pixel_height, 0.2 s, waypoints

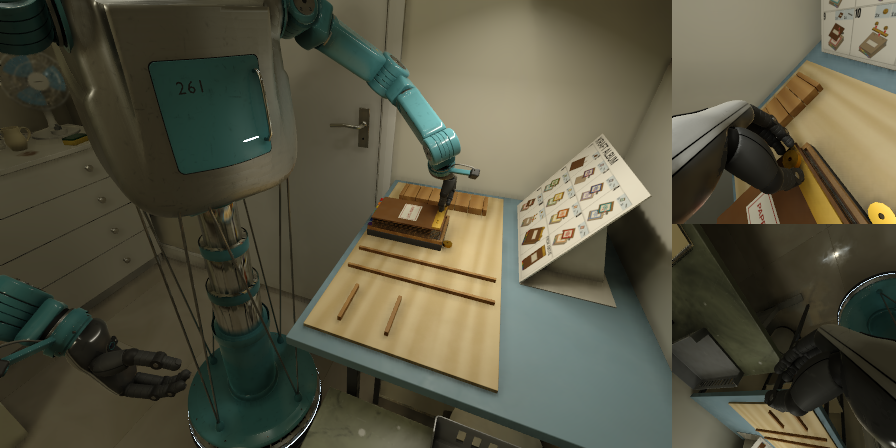R -230 424 294, 100 2 -4, -2 100 4, 24, tips 15 27 124, 21 67 125, 5 66 125. L 303 449 842, 0 100 0, -46 0 -89, 29, tips 15 -25 124, 24 -69 125, 6 -69 125. Base. Camera 540, 0 52 85, 100 1 0

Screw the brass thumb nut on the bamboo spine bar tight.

R173372116500500500501t500500500i500500500m500499500 L443203091500500500491t500495500i500504500m500505500 B500500500
